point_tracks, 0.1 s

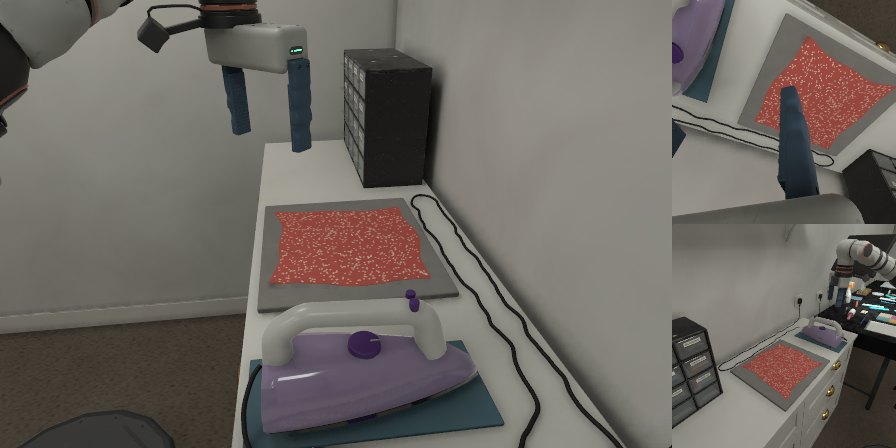R -117 -126 536, 2 87 49, -77 -31 57, 96. Camera 459, -1 -88 -48
0: (229.6, 19.2, 0.477)
1: (274.0, 132.1, 0.503)
2: (215.3, 116.2, 0.569)

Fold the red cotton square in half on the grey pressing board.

0: (241.3, 23.7, 0.480)
1: (281.2, 136.9, 0.508)
2: (231.9, 115.3, 0.582)
